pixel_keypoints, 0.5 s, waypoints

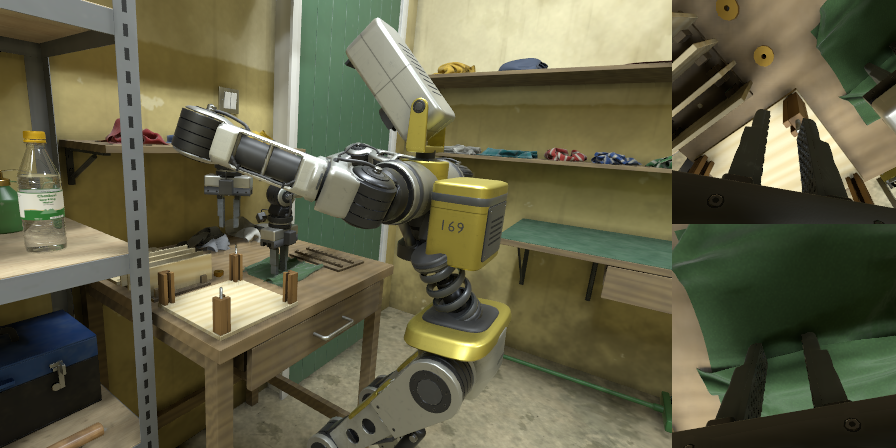R -161 125 1071, -5 98 21, 47 -16 87, 30. L -274 -4 976, -6 98 21, 100 4 8, 24. Base. Camera 1182, 6 -97 -22

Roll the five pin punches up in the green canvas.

R442500500432568483451555516 B500500500
